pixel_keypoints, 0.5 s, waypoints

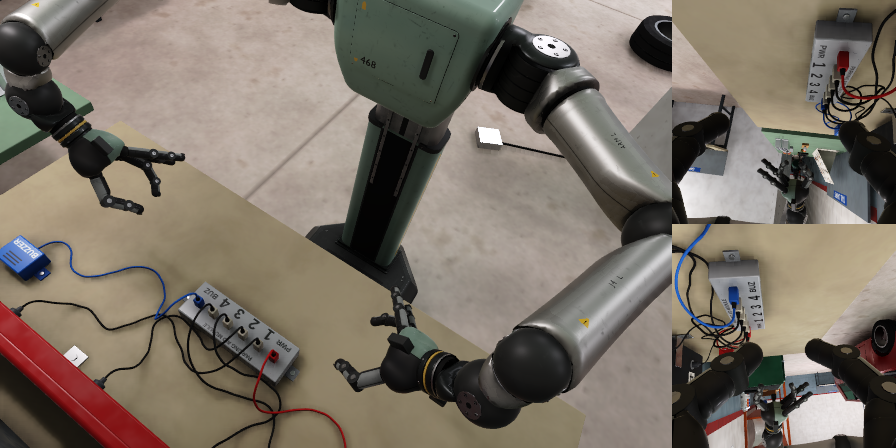R -365 -50 793, 55 68 48, 46 -73 51, 29, tips 0 -24 145, 23 102 129, 0 22 146, -23 103 129. L 42 195 681, -59 -2 81, -64 62 -45, 76, tips 0 48 144, 23 -103 129, 0 -46 147, -23 -102 129. Base. Camera 853, 12 -57 -81

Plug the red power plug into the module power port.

done
